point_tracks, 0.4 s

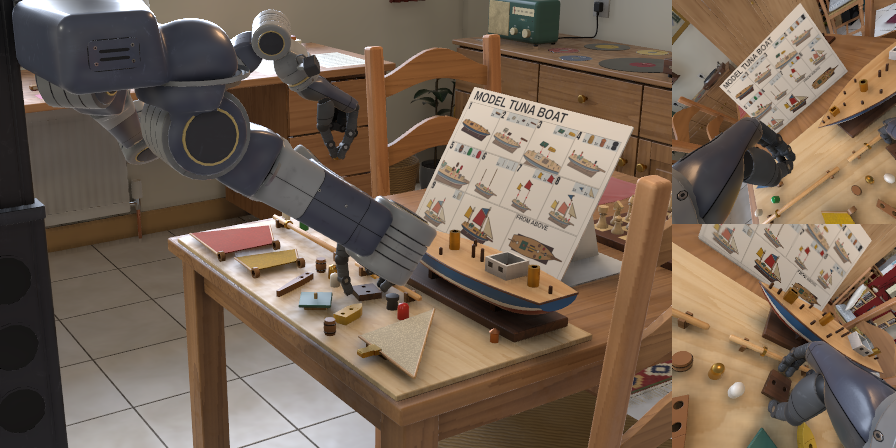R 49 100 1636, 2 94 33, 95 -12 29, 44, tips 15 17 124, 23 77 125, 6 76 125, -10 40 66, -21 39 59. L 2 -129 1746, 0 95 32, -90 14 -40, 0, tips 15 -42 124, 24 -50 125, 6 -50 125, -10 -41 60, -22 -41 55. Base. Camera 651, -1 -95 -32
0: (364.4, 214.5, 1.596)
1: (346.6, 286.1, 1.627)
2: (383.2, 280.8, 1.645)
3: (0.015, 0.017, 0.124)
4: (0.023, 0.077, 0.125)
5: (0.006, 0.076, 0.125)
6: (-0.010, 0.040, 0.066)
7: (-0.021, 0.039, 0.059)
10: (336.2, 81.9, 1.708)
11: (331.1, 150.2, 1.742)
12: (341.4, 149.0, 1.751)
13: (0.015, -0.042, 0.124)
14: (0.024, -0.050, 0.125)
15: (0.006, -0.050, 0.125)
16: (-0.010, -0.041, 0.060)
17: (-0.022, -0.041, 0.055)
base: (0.000, 0.000, 0.000)

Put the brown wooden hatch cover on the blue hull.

0: (365.4, 217.5, 1.599)
1: (352.9, 288.1, 1.631)
2: (377.0, 284.9, 1.644)
3: (0.015, 0.021, 0.125)
4: (0.023, 0.072, 0.126)
5: (0.006, 0.071, 0.125)
10: (337.2, 82.3, 1.709)
11: (331.9, 150.6, 1.744)
12: (342.3, 149.4, 1.752)
13: (0.015, -0.045, 0.123)
14: (0.024, -0.049, 0.125)
15: (0.006, -0.048, 0.125)
